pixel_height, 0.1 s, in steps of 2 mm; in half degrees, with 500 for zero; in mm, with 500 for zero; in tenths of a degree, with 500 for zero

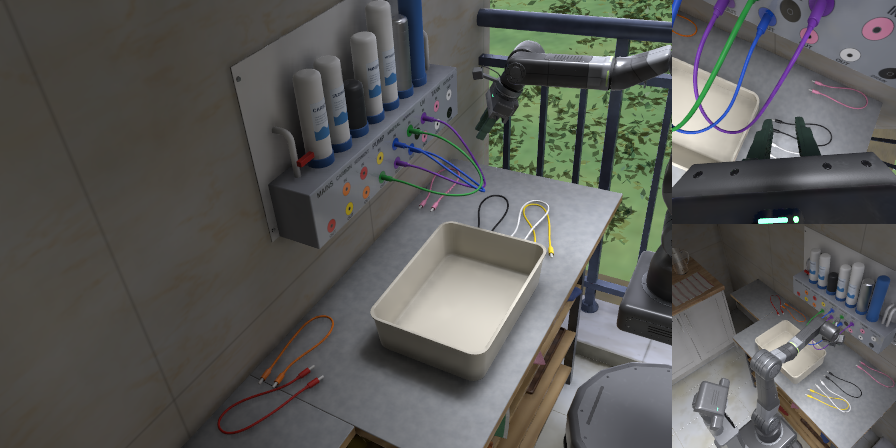R 275 834 1519, -45 88 15, 11 -11 99, 28. Base. Camera 1992, -8 58 81, 99 13 0

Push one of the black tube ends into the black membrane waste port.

R486144552494473491500 B500500500
